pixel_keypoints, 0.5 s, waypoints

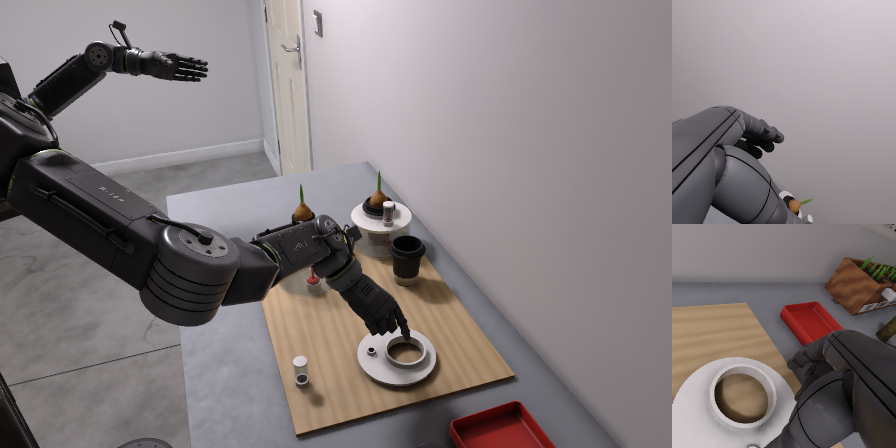R 84 178 933, 19 72 66, 76 32 -57, 61, tips 13 -11 103, 14 89 104, 5 36 67, -8 34 55, -18 33 50. L -344 -369 1223, 82 31 -48, -56 21 -80, 81, tips 13 10 103, 18 -89 104, 3 -89 105, -11 -90 102, -24 -88 86. Base. Camera 746, -4 -85 -53

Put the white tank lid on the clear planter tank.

R537583500524631506570667494t500500500i506501500m501554538r500500500l500500499 L319250500335261500368263500 B500500500
